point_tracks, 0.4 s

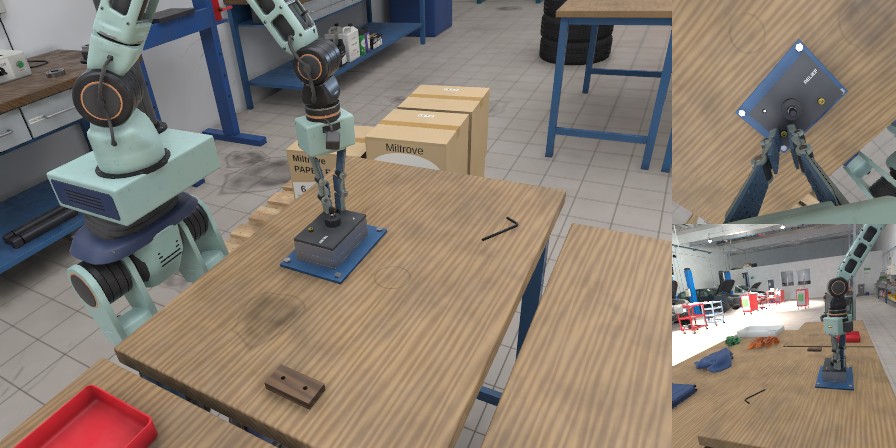R -5 -44 1047, 10 84 53, -89 31 -33, 15. Base. Camera 1477, -11 -84 -53
0: (326.1, 146.2, 0.983)
1: (340.2, 198.6, 1.053)
2: (324.7, 203.8, 1.041)
base: (0.000, 0.000, 0.000)

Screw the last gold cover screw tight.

0: (325.8, 146.1, 0.983)
1: (334.5, 196.8, 1.061)
2: (330.3, 205.6, 1.033)
